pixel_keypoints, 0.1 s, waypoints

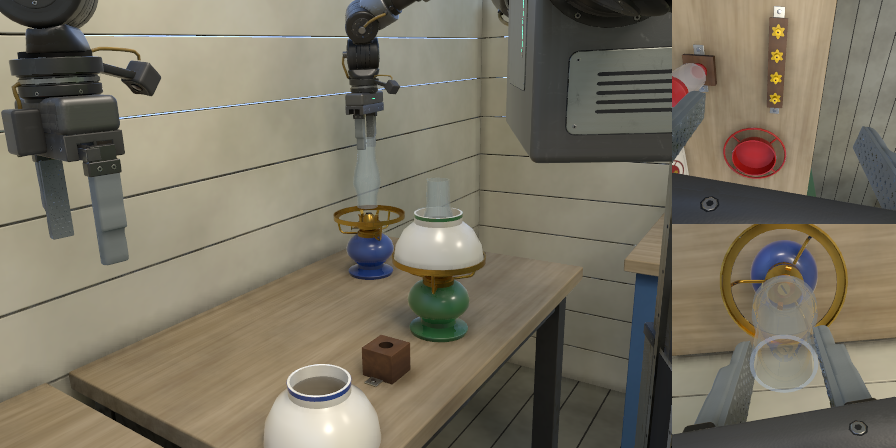R 73 -195 1441, 5 96 26, -49 25 -83, 43. L -222 10 527, 5 97 26, 68 16 -71, 110. Base. Camera 1279, -5 -96 -26

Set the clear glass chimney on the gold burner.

R527313504534386500524391506 L229309501281535500225498501 B501500500
